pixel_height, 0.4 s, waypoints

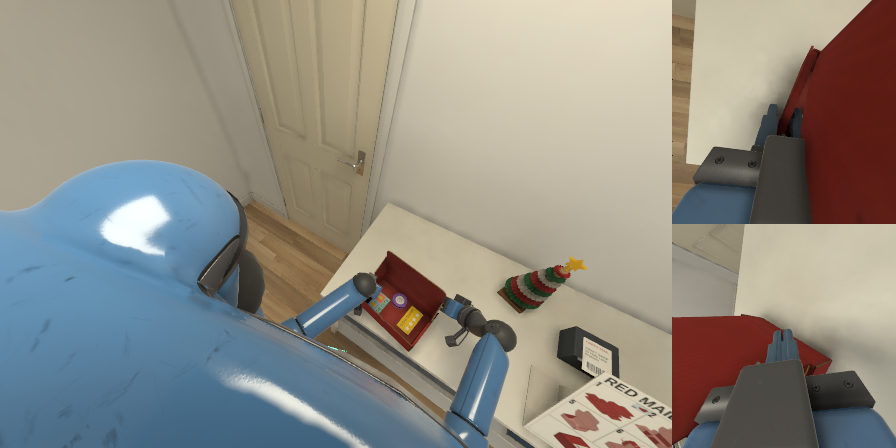R 348 780 264, -29 68 67, 84 52 -15, 2. L 135 857 333, 23 91 34, 82 1 -57, 21. Base. Camera 913, 0 80 60, 100 0 0

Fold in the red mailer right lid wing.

R434295129499503496504 L369285055499499501479 B500501501
